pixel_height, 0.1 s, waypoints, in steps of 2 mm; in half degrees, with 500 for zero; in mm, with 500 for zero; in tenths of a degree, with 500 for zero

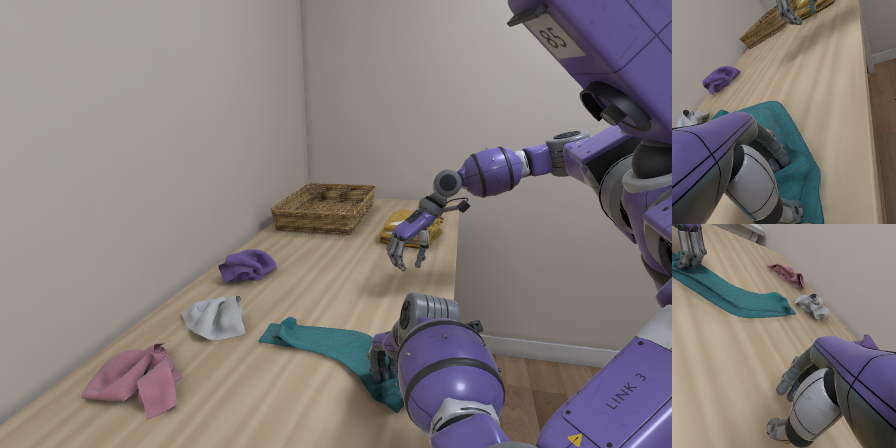R 177 449 1051, 0 100 0, -95 0 -32, 28, tips 15 25 124, 21 68 125, 4 69 125, -12 69 122. L 97 515 670, -1 100 3, 36 4 -93, 40, tips 15 -19 124, 21 -75 125, 4 -75 125, -12 -75 122. Base. Camera 1333, -1 30 95, 100 3 0

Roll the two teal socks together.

R409263442500501500500t500500500i500500500m500500500r500500500 L395380409500500500481t500491500i500509500m500511500r500511500 B500500500
